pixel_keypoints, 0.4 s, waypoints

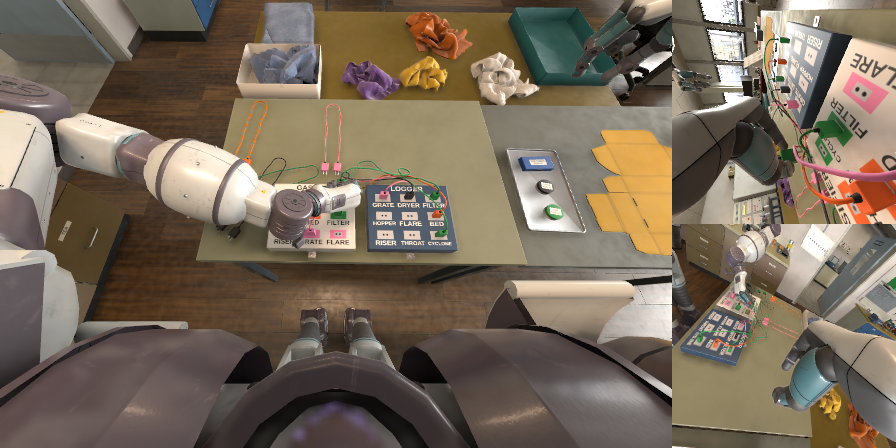R 537 -316 459, 0 36 93, -97 -24 10, 19, tips 21 31 153, 22 86 155, 9 55 93. L 17 -118 667, -1 -51 86, -100 3 0, 10, tips 21 -35 153, 24 -76 155, 9 -56 79. Base. Head 0 69. Camera 696, 0 -36 -93

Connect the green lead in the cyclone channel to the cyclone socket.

R842154500771271499747267500t500500500i500500500m500500500 L510472533505446528512446528t502493498i501506498m500500500
